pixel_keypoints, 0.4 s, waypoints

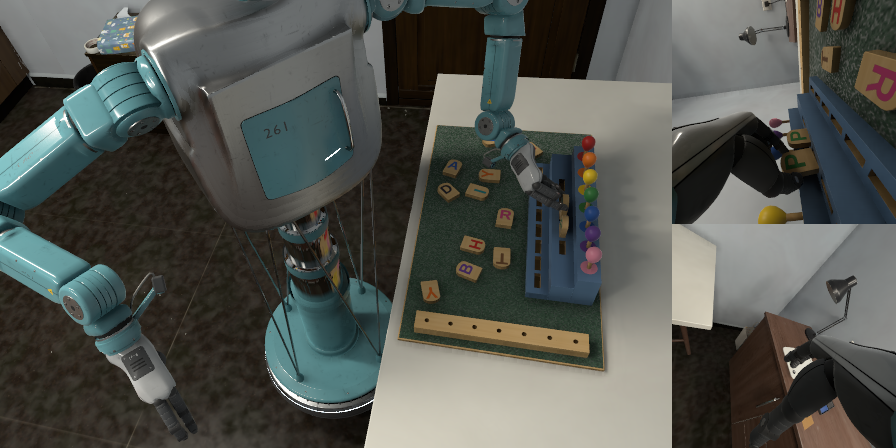R -258 280 914, 12 62 77, 52 62 -58, 96, tips 15 -12 123, 21 106 124, 4 106 125. L 487 -52 1234, 84 53 11, 26 -56 79, 20, tips 16 -23 124, 15 -70 125, 6 -45 65. Camera 1086, -12 -62 -77

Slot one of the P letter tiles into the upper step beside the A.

L678426500722464498722474508t500494499i501506499m500500500
